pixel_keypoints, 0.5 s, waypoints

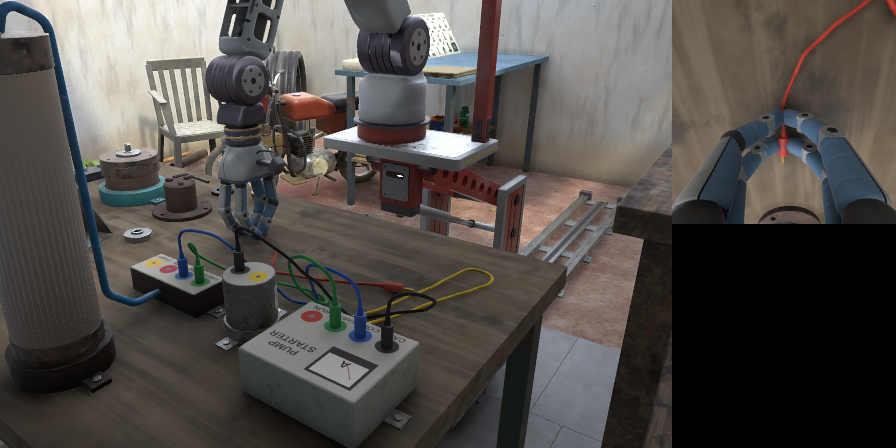R -145 7 998, 4 94 35, -65 29 -70, 0, tips 19 -5 147, 18 5 148, -18 10 146, -18 -12 146. Camera 395, -1 -93 -38

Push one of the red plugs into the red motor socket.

R406382494419483490409487490t500518490i500473484m500479490r500521490
